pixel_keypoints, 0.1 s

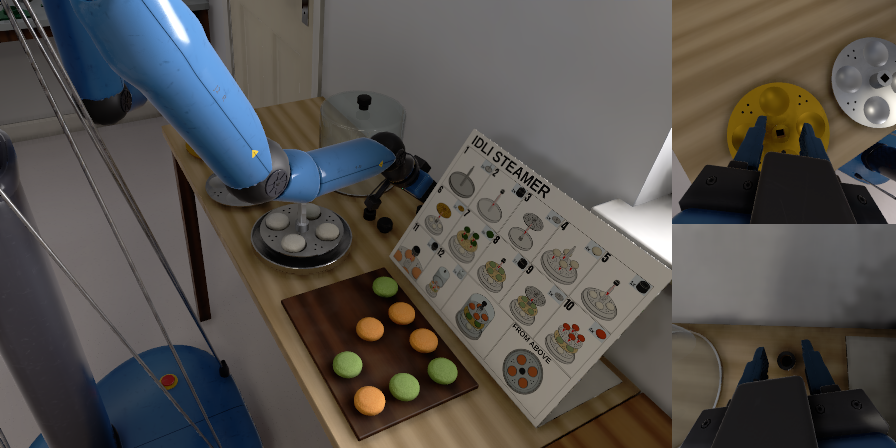R 197 -60 1199, 48 33 82, 64 50 -58, 46. L -293 -248 1374, 44 76 48, -21 60 -77, 46. Base. Camera 744, 5 -78 -63

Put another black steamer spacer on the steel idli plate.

R567430506576452505599473506 L356289500 B500500500
